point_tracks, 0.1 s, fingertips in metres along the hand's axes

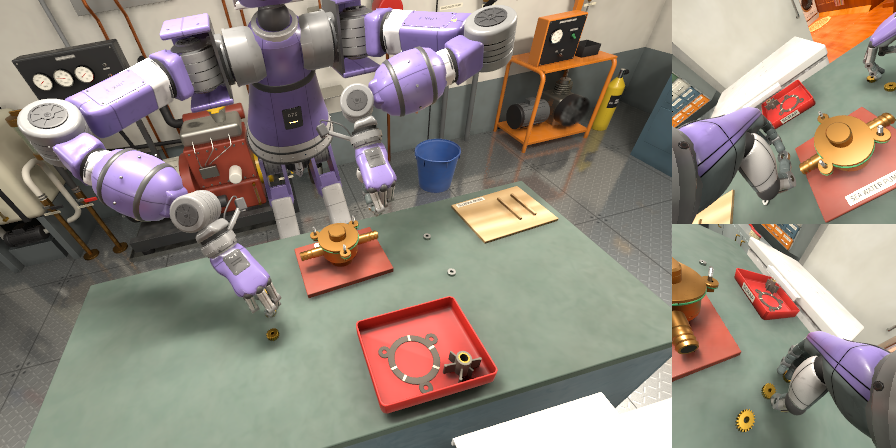R -145 156 690, 12 74 66, 69 42 -59, 30, tips 15 24 124, 24 70 125, 6 69 125, -10 40 66. L 83 -31 745, 12 74 66, -30 -61 74, 5, tips 18 -32 107, 18 -60 108, 6 -45 64, -10 -42 58. Base. Camera 607, -12 -74 -66
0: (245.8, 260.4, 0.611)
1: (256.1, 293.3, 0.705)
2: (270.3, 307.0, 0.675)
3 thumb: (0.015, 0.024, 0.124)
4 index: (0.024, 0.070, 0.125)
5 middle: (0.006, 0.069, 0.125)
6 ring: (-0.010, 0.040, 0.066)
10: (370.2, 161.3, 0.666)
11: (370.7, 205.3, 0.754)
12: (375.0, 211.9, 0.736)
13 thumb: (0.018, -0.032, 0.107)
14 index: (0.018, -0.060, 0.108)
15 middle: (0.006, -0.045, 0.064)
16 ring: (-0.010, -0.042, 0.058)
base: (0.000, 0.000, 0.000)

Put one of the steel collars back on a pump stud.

0: (245.8, 260.5, 0.611)
1: (256.1, 293.3, 0.706)
2: (270.4, 307.1, 0.676)
10: (358.9, 161.8, 0.671)
11: (360.4, 206.4, 0.757)
12: (365.0, 211.2, 0.743)
13 thumb: (0.018, -0.035, 0.105)
14 index: (0.019, -0.056, 0.106)
16 ring: (-0.010, -0.041, 0.058)
